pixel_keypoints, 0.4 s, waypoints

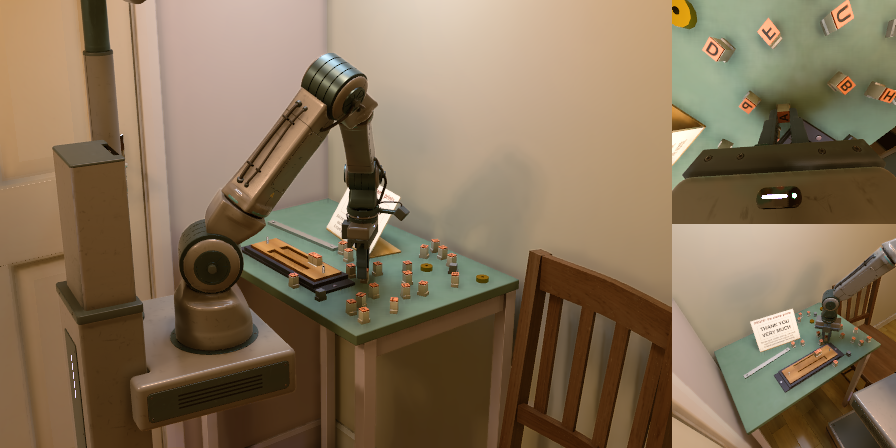R 60 104 2108, 1 94 33, -23 33 -92, 15. Base. Camera 843, 0 -94 -34

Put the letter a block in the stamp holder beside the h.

R526477496527551495524558498 B500500500
